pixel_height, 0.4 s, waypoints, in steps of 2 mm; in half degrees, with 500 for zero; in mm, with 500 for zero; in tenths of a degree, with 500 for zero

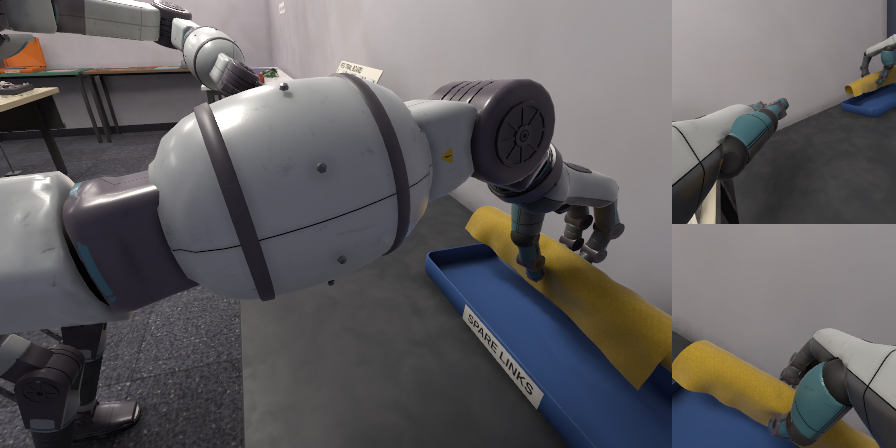R 283 255 367, 26 96 8, 93 -27 26, 31, tips 21 28 154, 30 79 156, 6 79 155. L -68 260 820, 30 89 -35, -95 32 -2, 35, tips 73 -128 92, 37 -177 120, 6 -189 126. Base. Camera 1157, 0 48 87, 100 1 0

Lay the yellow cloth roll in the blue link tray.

R593276451501500496485t502523495i499486496m500493497 L308153449500501500499t500500500i500500500m500500501 B501500500
